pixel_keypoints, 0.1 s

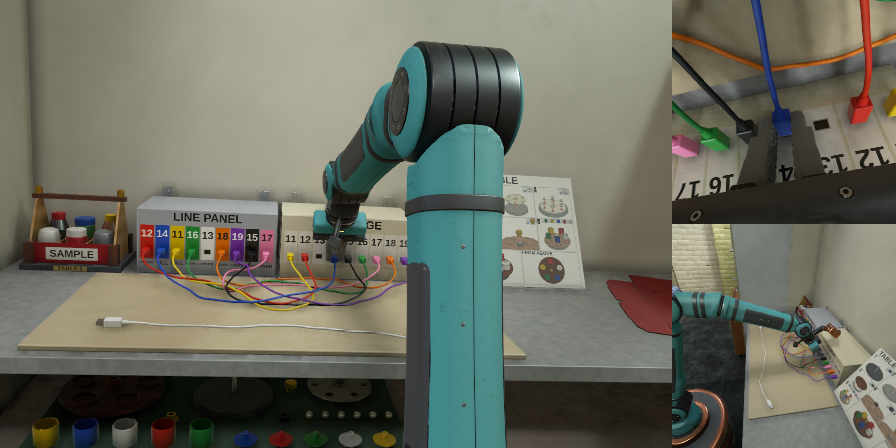R -4 70 1289, -11 69 72, -99 -5 -11, 14. Camera 381, 6 -98 -19

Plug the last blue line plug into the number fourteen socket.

R503489507501543506492543507
